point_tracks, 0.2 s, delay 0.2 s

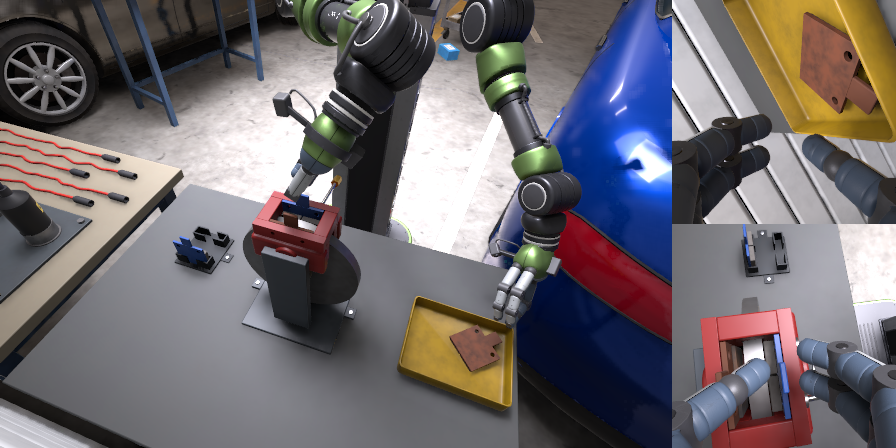R -58 -64 537, -42 37 83, 38 -75 54, 18, tips 0 -18 145, 12 17 146, -12 17 146. L 319 172 637, -47 88 -12, 61 42 67, 20, tips 0 21 146, 12 -17 147, -12 -16 147. Base. Camera 675, 3 -67 -74
0: (329.3, 137.3, 0.438)
1: (292.3, 190.4, 0.527)
2: (302.9, 173.6, 0.548)
3: (0.000, -0.018, 0.145)
4: (0.012, 0.017, 0.146)
5: (-0.012, 0.017, 0.146)
10: (533.6, 258.3, 0.652)
11: (510.6, 318.5, 0.651)
12: (504.6, 313.3, 0.624)
13: (0.000, 0.021, 0.146)
14: (0.012, -0.017, 0.147)
15: (-0.012, -0.016, 0.147)
base: (0.000, 0.000, 0.000)

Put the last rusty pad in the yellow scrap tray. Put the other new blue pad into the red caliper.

0: (270.3, 134.7, 0.450)
1: (242.6, 184.0, 0.540)
2: (255.5, 167.7, 0.560)
4: (0.012, 0.017, 0.147)
10: (530.3, 242.7, 0.586)
11: (487.8, 300.1, 0.603)
12: (475.6, 289.1, 0.590)
13: (0.000, 0.018, 0.145)
14: (0.012, -0.016, 0.147)
